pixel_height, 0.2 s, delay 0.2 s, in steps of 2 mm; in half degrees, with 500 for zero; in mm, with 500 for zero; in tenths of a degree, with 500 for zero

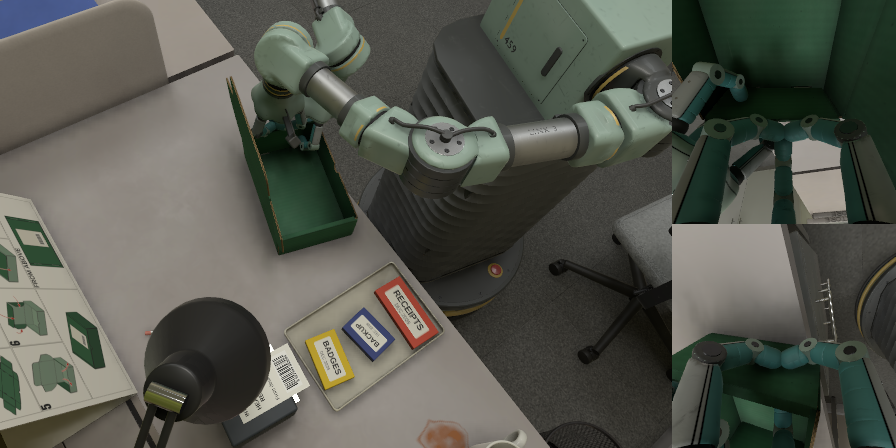R 35 885 632, -26 96 -10, 95 24 -20, 7, tips 0 -10 127, 7 1 127, -16 7 129. L -13 825 610, -5 99 16, -65 9 -75, 0, tips 0 8 133, 7 -3 132, -6 -4 133. Base. Camera 1660, 12 89 44, 99 -13 0

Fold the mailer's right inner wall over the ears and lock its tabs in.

R297137383501500499494t500507497i490503495m519488485 L272127413500499501500t500497498i496501498m503502497 B500500500
